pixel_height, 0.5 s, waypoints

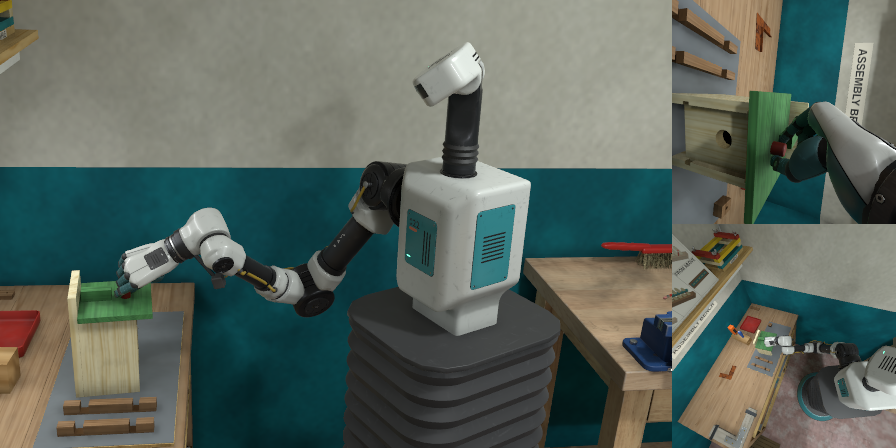R -402 739 1479, -60 68 43, -60 -2 -80, 10, tips 16 30 125, 16 64 125, 6 45 62, -11 43 55, -22 42 51. Base. Camera 954, 2 36 93, 100 -4 0

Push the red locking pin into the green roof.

R126287221500500500506t499495500i499505500m500498507r500497508l501498505 B500500500
